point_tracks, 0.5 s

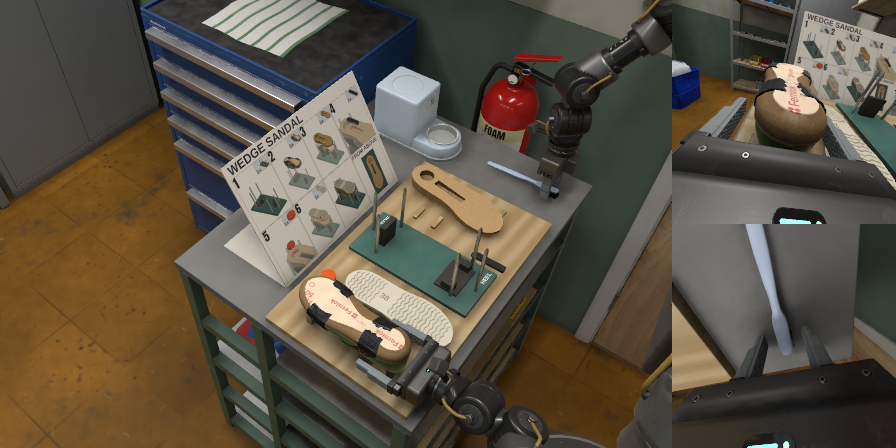R 521 -87 1522, 4 69 72, 65 -57 51, 48. L 82 226 1169, -78 -42 46, 62 -58 53, 100. Base. Camera 1096, 0 -67 -74
0: (560.2, 148.6, 1.436)
1: (542.5, 194.6, 1.505)
2: (555.7, 179.6, 1.540)
10: (434.2, 378.6, 1.114)
11: (397.4, 322.7, 1.200)
12: (359.9, 366.7, 1.137)
base: (0.000, 0.000, 0.000)

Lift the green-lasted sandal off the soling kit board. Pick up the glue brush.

0: (560.1, 148.9, 1.436)
1: (547.2, 189.5, 1.517)
2: (551.1, 185.0, 1.527)
10: (427.6, 373.9, 1.119)
11: (383.6, 327.8, 1.192)
12: (362.4, 352.2, 1.157)
